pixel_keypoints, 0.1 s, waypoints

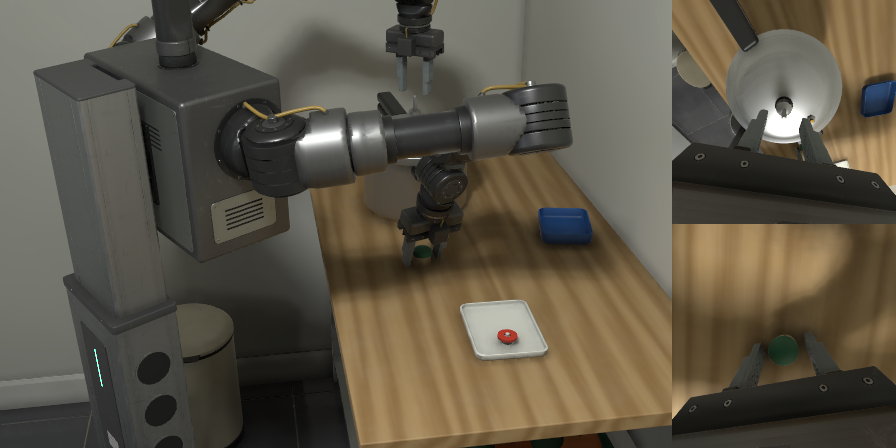R 167 59 1742, -10 69 72, 92 -22 33, 56. L 164 -285 1866, 4 89 46, 84 22 -50, 45. Base. Camera 1702, -4 -89 -46

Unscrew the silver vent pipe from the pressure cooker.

R595455492569529493600516492 L577224505591311505564305505 B501500500
